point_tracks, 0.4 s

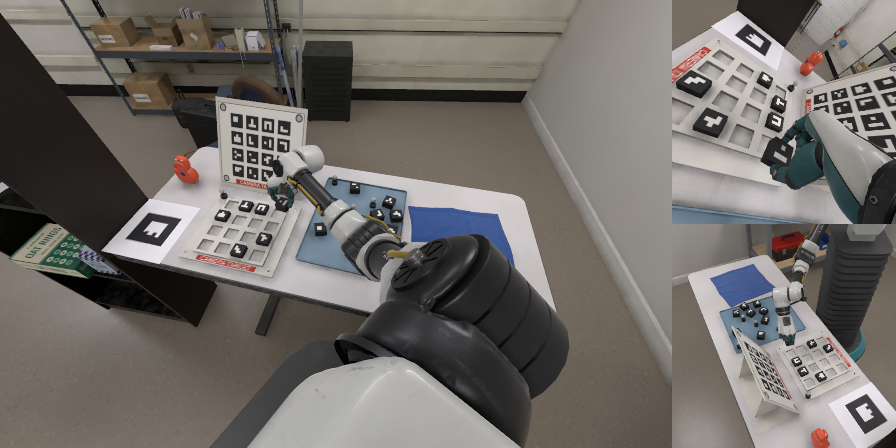R -177 -73 875, 0 62 78, -91 -33 26, 21, tips 15 22 124, 16 71 125, 6 45 63, -10 42 56, -22 42 51. Base. Head -50 51. Camera 732, 0 -62 -78
0: (275.5, 173.3, 0.781)
1: (287.3, 203.0, 0.870)
2: (276.7, 199.2, 0.881)
3: (0.015, 0.022, 0.124)
4: (0.016, 0.071, 0.125)
5: (0.006, 0.045, 0.063)
6: (-0.010, 0.042, 0.056)
7: (-0.022, 0.042, 0.051)
base: (0.000, 0.000, 0.000)
head: (-0.874, 0.891)

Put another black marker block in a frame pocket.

0: (242.1, 183.8, 0.772)
1: (255.6, 211.5, 0.864)
2: (248.3, 210.0, 0.867)
3: (0.016, 0.039, 0.121)
4: (0.017, 0.053, 0.121)
6: (-0.010, 0.044, 0.056)
7: (-0.021, 0.042, 0.050)
